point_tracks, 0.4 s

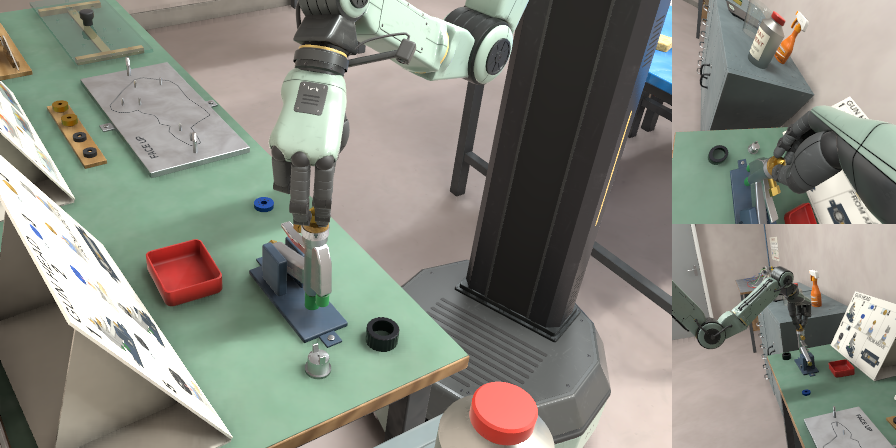R -24 -21 964, -6 80 60, -22 57 -79, 10, tips 20 41 148, 31 70 149, 8 70 149, -13 52 68. Base. Camera 747, 5 -80 -60
0: (320.3, 121.5, 0.892)
1: (318.4, 199.2, 0.976)
2: (312.8, 212.5, 0.952)
3: (0.020, 0.041, 0.148)
4: (0.031, 0.070, 0.149)
5: (0.008, 0.070, 0.149)
6: (-0.013, 0.052, 0.068)
base: (0.000, 0.000, 0.000)

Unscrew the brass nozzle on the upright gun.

0: (318.3, 121.3, 0.891)
1: (311.3, 201.3, 0.970)
2: (318.0, 210.0, 0.956)
3: (0.021, 0.056, 0.143)
4: (0.029, 0.064, 0.148)
5: (0.008, 0.063, 0.146)
